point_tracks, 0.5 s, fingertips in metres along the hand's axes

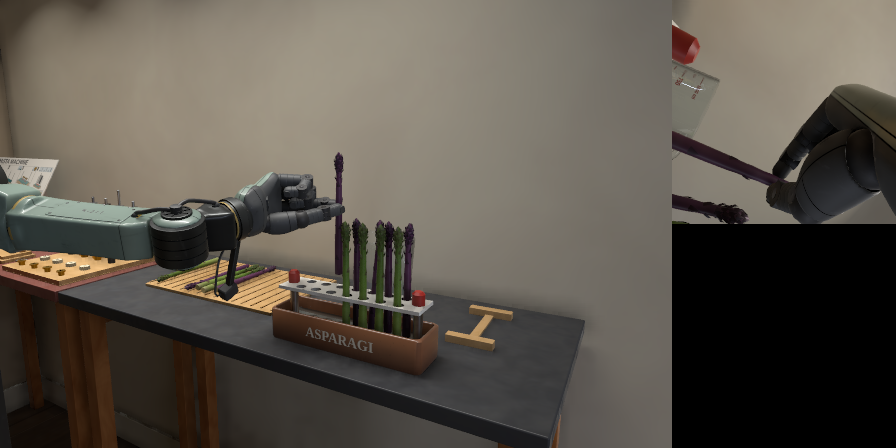R -6 -28 811, 98 -5 17, -18 -44 88, 0, tips 18 44 148, 22 68 150, 8 54 78, -14 51 69. Base. Camera 354, 0 -98 -18
0: (258.2, 209.3, 0.790)
1: (332.2, 208.5, 0.803)
2: (330.1, 203.6, 0.820)
3 thumb: (0.018, 0.044, 0.148)
4 index: (0.022, 0.068, 0.150)
5 middle: (0.008, 0.054, 0.078)
6 ring: (-0.014, 0.051, 0.069)
base: (0.000, 0.000, 0.000)

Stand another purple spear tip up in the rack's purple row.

0: (259.6, 214.1, 0.771)
1: (334.5, 212.6, 0.793)
2: (331.3, 209.1, 0.811)
3 thumb: (0.019, 0.051, 0.146)
4 index: (0.023, 0.062, 0.148)
6 ring: (-0.013, 0.051, 0.069)
